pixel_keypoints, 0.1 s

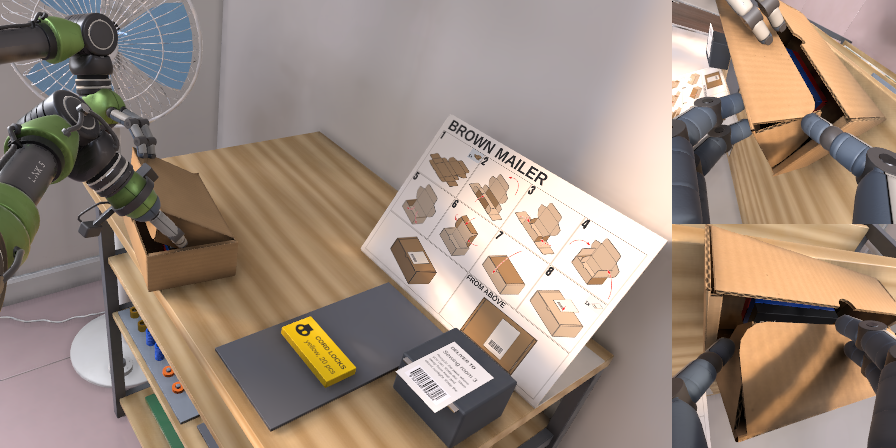R -285 -3 927, 5 35 93, -78 -57 26, 88, tips 0 -51 146, 12 50 147, -12 58 146. L -355 -108 1023, 55 83 -12, -65 52 55, 41, tips 0 23 142, 12 -39 146, -12 -32 146. Base. Camera 1433, 15 -82 -56

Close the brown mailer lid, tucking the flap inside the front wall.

R293455503348530501299471504t500496500i500500499m500495501 L265329499290427505307395498t500511503i500497501m500494501 B500500500
